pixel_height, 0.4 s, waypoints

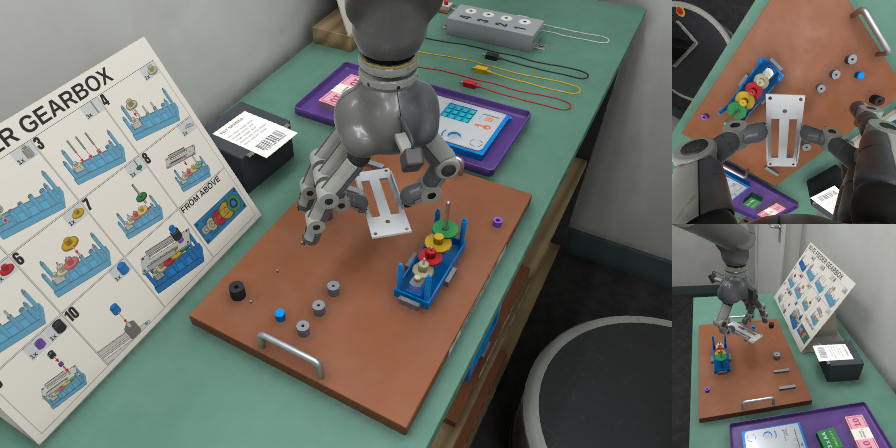R 37 493 536, -1 100 0, -99 -1 -15, 39, tips 0 -32 158, 30 95 176, 0 30 160, -30 95 176. Camera 624, -3 70 71, 100 5 0

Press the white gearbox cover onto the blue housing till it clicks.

R396198139500440499486t500505498i500500500m500491497r500500500
